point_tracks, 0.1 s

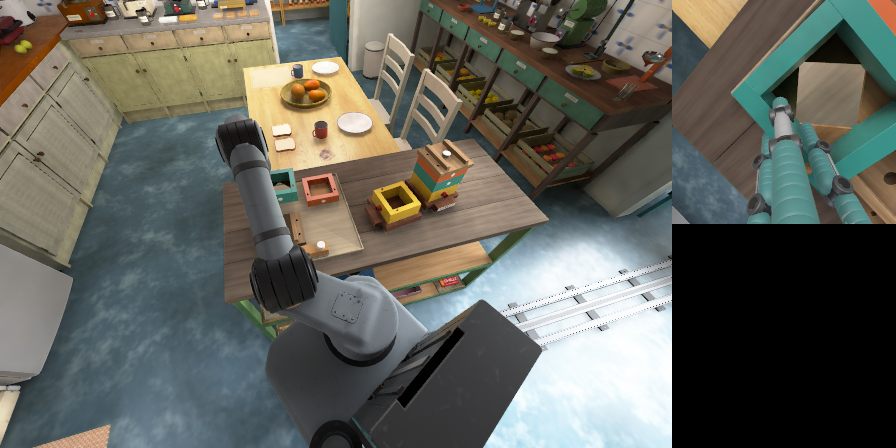R -291 -164 1023, -8 26 96, 98 -17 13, 32. Base. Head -41 55. Camera 864, 0 -57 -82
0: (257.1, 169.0, 0.907)
1: (257.1, 183.7, 1.019)
2: (270.0, 181.8, 1.026)
base: (0.000, 0.000, 0.000)
head: (-0.714, 0.959)

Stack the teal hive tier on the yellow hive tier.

0: (266.7, 164.5, 0.892)
1: (270.9, 178.9, 1.007)
2: (276.0, 178.6, 1.009)
